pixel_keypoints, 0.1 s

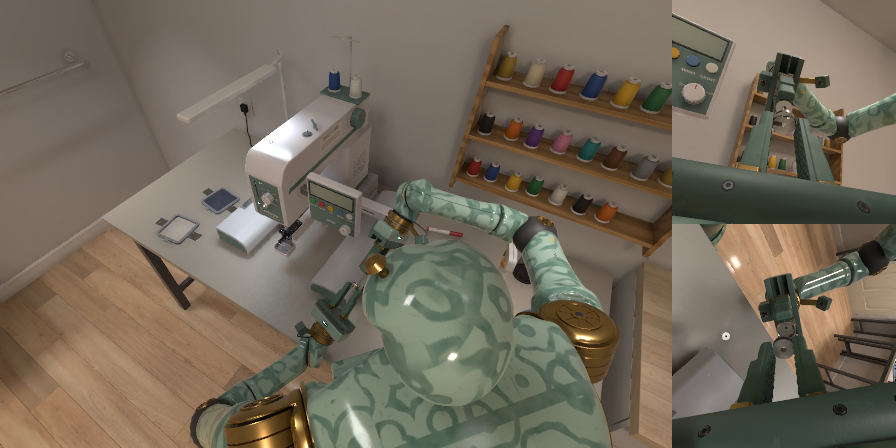R 80 109 854, -52 83 20, -53 -13 -84, 19. L 40 169 867, 52 -83 -22, 65 55 -52, 22. Base. Camera 1014, -1 -67 -74

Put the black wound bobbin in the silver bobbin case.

R556504499533564496526563503 L491651500519604503511591497 B500500500
